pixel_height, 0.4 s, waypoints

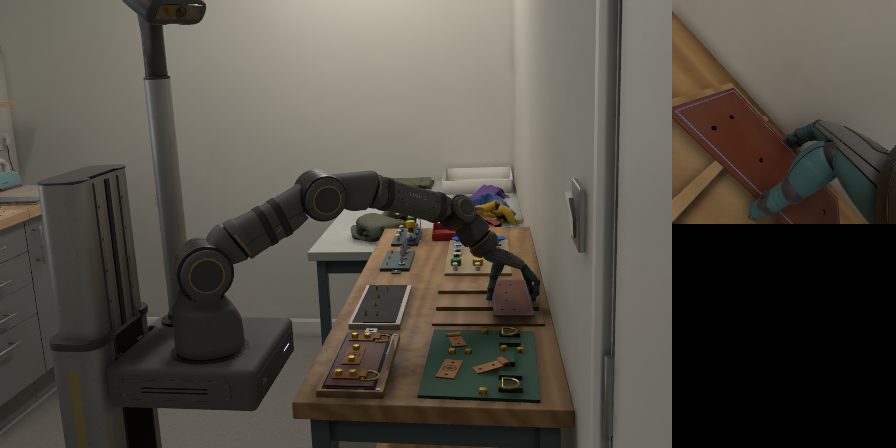R 345 526 1570, 3 100 0, 99 -3 -17, 78, tips 13 -7 104, 17 83 106, 3 82 105. Base. Camera 546, -1 22 98, 100 6 0

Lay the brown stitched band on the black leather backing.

R511288034500500500485t500506502i500498501m500496500 B500500500
